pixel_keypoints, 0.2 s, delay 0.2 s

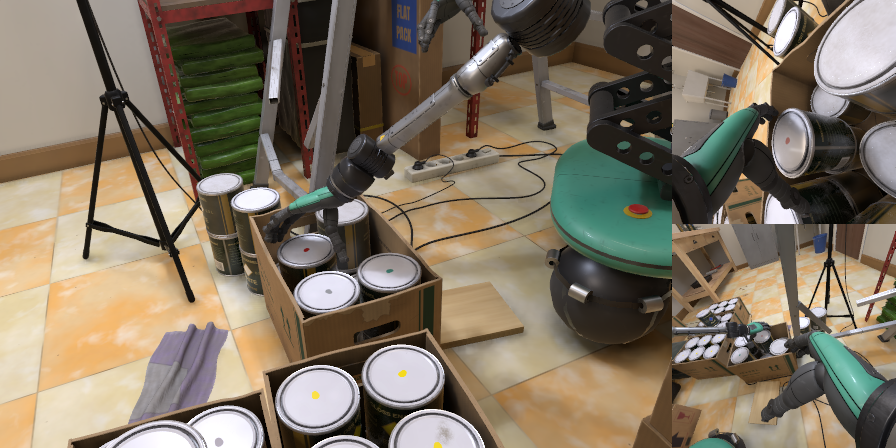R 245 -392 1092, 9 95 -31, -99 13 10, 96, tips 15 -12 123, 21 106 124, 4 106 125, -13 107 122, -28 104 102. L -51 51 978, -15 97 19, 84 23 -49, 96, tips 15 29 113, 21 -122 114, 4 -122 115, -13 -123 111, -29 -119 90. Camera 791, -8 -85 -52

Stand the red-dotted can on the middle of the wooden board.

R607151500 L481441509501544520452522519t499500500i500500499m500499500r500500500l501500500
